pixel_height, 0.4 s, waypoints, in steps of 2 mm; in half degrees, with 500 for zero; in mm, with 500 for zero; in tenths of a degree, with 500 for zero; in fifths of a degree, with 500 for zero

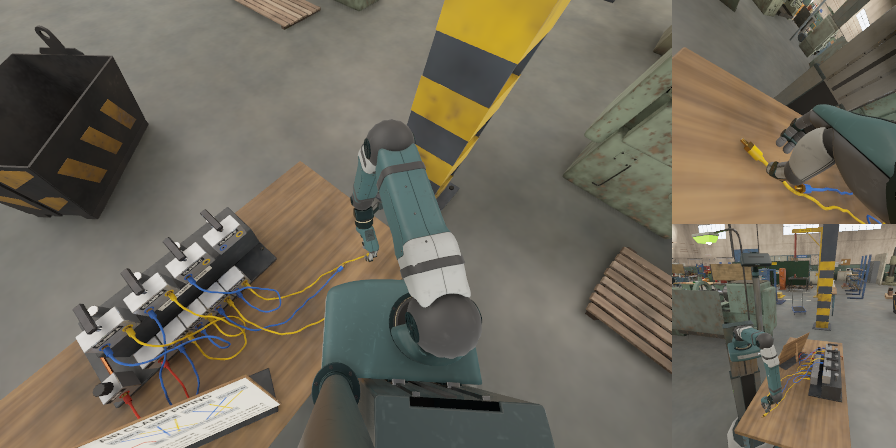R 123 934 355, -9 100 -4, 33 -1 -94, 26, tips 15 26 124, 21 67 125, 4 67 126. Base. Head 3 63. Camera 1811, 0 89 45, 100 0 0

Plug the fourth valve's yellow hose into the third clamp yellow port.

R367253417501503500499t499500501i500500501m500500500 B500500500
